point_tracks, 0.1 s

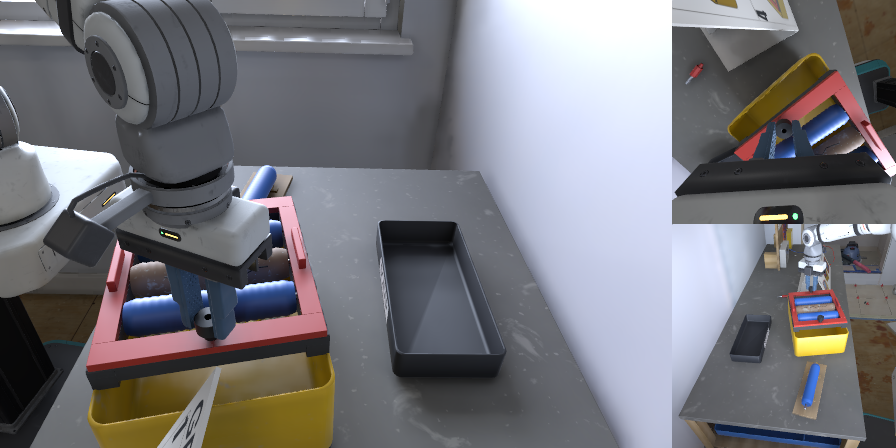R -112 81 421, -4 81 58, -92 -25 29, 22. Camera 482, 3 -82 -58
0: (187.3, 201.1, 0.350)
1: (227.6, 323.0, 0.414)
2: (187.1, 308.1, 0.427)

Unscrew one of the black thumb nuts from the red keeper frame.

0: (186.0, 201.3, 0.351)
1: (218.7, 314.8, 0.422)
2: (195.4, 316.4, 0.420)
